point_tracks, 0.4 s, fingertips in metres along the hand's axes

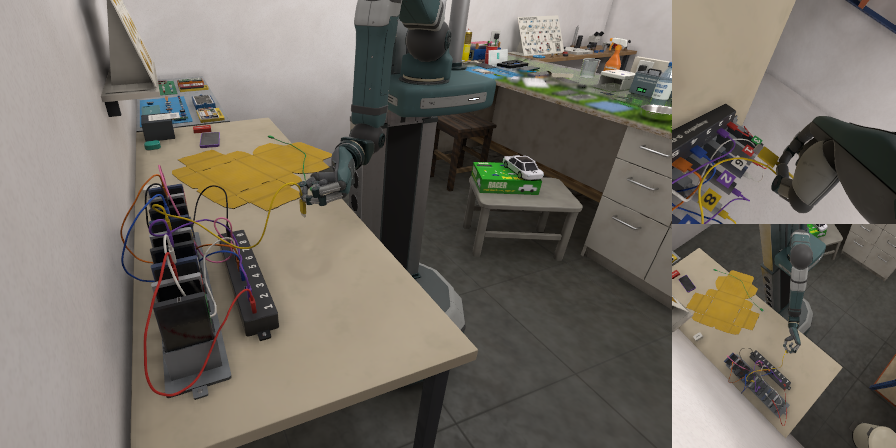R -70 -52 799, -90 36 -23, 39 47 -79, 0, tips 17 39 107, 19 52 109, 7 45 64. Base. Camera 556, 0 -86 -51
0: (354.3, 175.1, 0.827)
1: (296.8, 193.8, 0.806)
2: (300.2, 198.2, 0.791)
3 thumb: (0.017, 0.039, 0.107)
4 index: (0.019, 0.052, 0.109)
5 middle: (0.007, 0.045, 0.064)
base: (0.000, 0.000, 0.000)

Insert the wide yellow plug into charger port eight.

0: (354.3, 175.2, 0.826)
1: (296.8, 193.9, 0.806)
2: (300.1, 198.3, 0.791)
3 thumb: (0.020, 0.055, 0.097)
4 index: (0.022, 0.037, 0.098)
5 middle: (0.007, 0.046, 0.063)
base: (-0.010, 0.000, 0.001)
